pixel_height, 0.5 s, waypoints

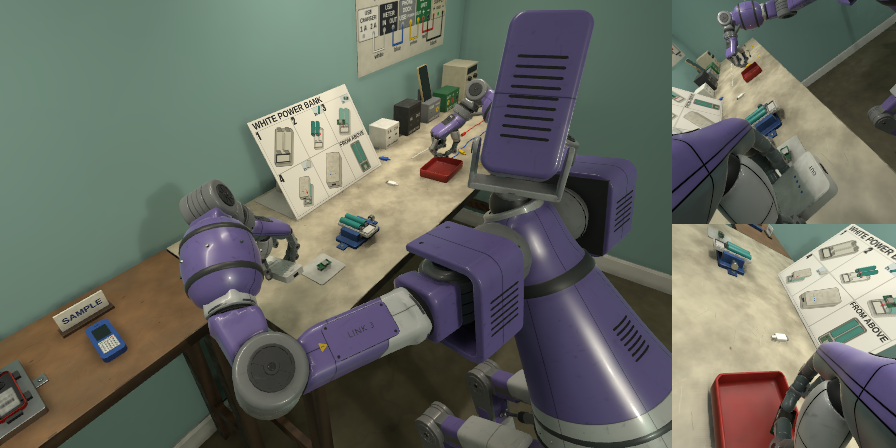R 314 581 1192, 0 100 0, -98 0 -18, 2, tips 18 33 106, 18 57 109, 6 44 63, -10 43 56. L -151 523 614, 0 100 0, -65 0 -76, 41, tips 16 -18 124, 23 -75 125, 6 -74 125, -10 -43 56. Base. Camera 635, -4 57 82, 100 7 0

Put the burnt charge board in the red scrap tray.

R439167016500499500498t500505497i501492496m500500500r500500500 L278265112500500500485t502456483i498524494m500522492r500500500 B500500500
